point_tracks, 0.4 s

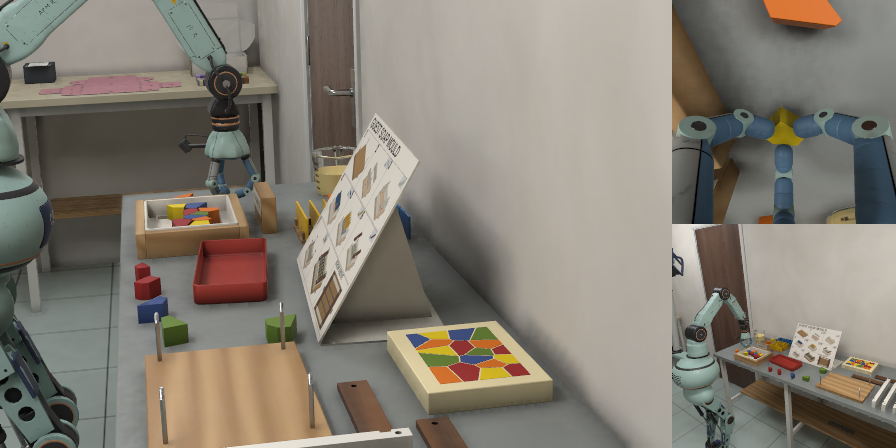R -229 -57 2385, 3 97 26, 55 -23 80, 21, tips 0 -18 132, 17 9 132, -16 9 133. Base. Camera 586, -3 -96 -26
0: (225.7, 141.8, 2.354)
1: (222.7, 198.6, 2.368)
2: (234.6, 194.6, 2.401)
3: (0.000, -0.018, 0.132)
4: (0.017, 0.009, 0.132)
5: (-0.016, 0.009, 0.133)
base: (0.000, 0.000, 0.000)

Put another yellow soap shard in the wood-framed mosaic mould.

0: (225.5, 138.0, 2.351)
1: (224.6, 194.2, 2.372)
2: (232.3, 191.6, 2.393)
3: (0.000, -0.016, 0.130)
4: (0.011, 0.007, 0.129)
5: (-0.011, 0.006, 0.129)
